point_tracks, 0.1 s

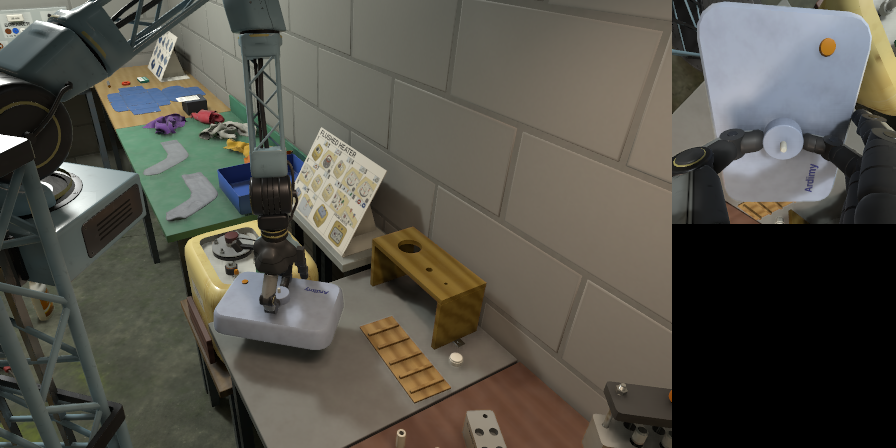R -132 172 1169, 0 84 54, 23 -53 82, 42, tips 0 -35 159, 30 96 175, 0 30 160, -30 97 175. Camera 878, 0 -85 -52
0: (275.6, 254.9, 1.104)
1: (274.9, 304.2, 1.144)
2: (283.3, 287.3, 1.194)
3: (0.000, -0.035, 0.159)
4: (0.030, 0.096, 0.175)
5: (0.000, 0.030, 0.160)
6: (-0.030, 0.097, 0.175)

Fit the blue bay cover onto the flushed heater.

0: (270.8, 245.3, 1.130)
1: (273.0, 291.9, 1.176)
2: (275.2, 279.4, 1.215)
3: (0.000, -0.021, 0.152)
4: (0.030, 0.094, 0.176)
5: (0.000, 0.008, 0.150)
6: (-0.030, 0.095, 0.176)
